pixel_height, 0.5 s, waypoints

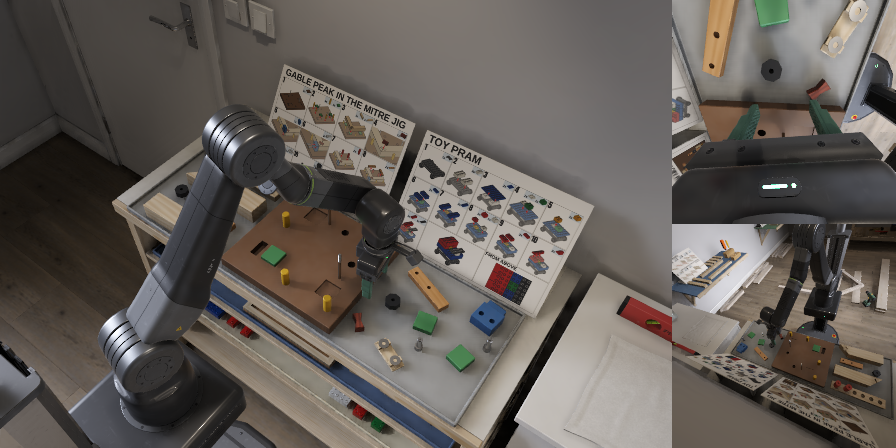R 90 1124 808, -1 100 0, -48 -1 -88, 72. Base. Camera 1226, 0 75 66, 100 0 0

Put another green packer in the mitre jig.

R421309061500493499500 B500500500
